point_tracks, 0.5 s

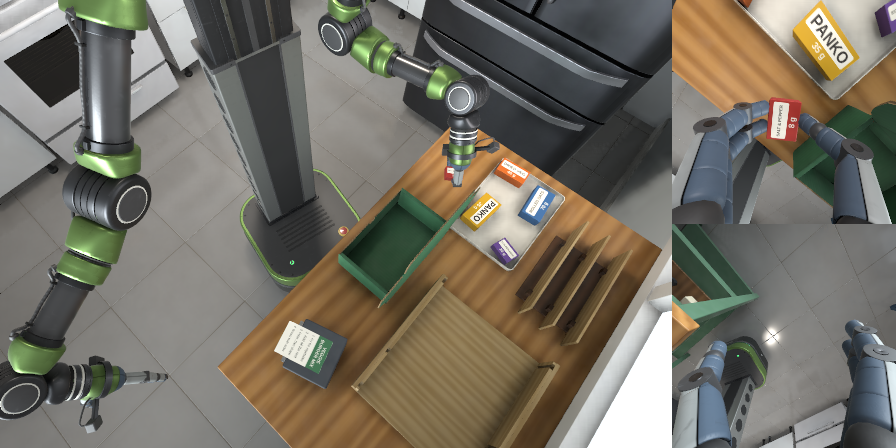R -455 354 827, -1 47 88, -96 24 -14, 126, tips 0 -75 146, 12 74 147, -12 74 147. L 312 -135 1001, 17 33 93, -8 94 -32, 29, tips 0 23 145, 12 -23 147, -12 -24 147. Base. Camera 993, 0 -40 -92
0: (94.9, 380.7, 0.721)
1: (159.5, 376.6, 0.838)
2: (89.4, 396.9, 0.817)
3: (0.000, -0.075, 0.146)
4: (0.012, 0.074, 0.147)
5: (-0.012, 0.074, 0.147)
10: (460.2, 148.0, 0.890)
11: (454.1, 180.0, 0.993)
12: (453.7, 163.0, 1.009)
13: (0.000, 0.023, 0.145)
14: (0.012, -0.023, 0.147)
15: (-0.012, -0.024, 0.147)
base: (0.000, 0.000, 0.000)

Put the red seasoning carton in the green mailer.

0: (94.9, 380.6, 0.721)
1: (159.5, 376.5, 0.838)
2: (89.5, 396.9, 0.817)
10: (412.9, 178.2, 0.861)
11: (410.1, 209.4, 0.961)
12: (415.7, 198.3, 0.972)
13: (0.000, 0.016, 0.143)
14: (0.012, -0.016, 0.145)
15: (-0.012, -0.018, 0.146)
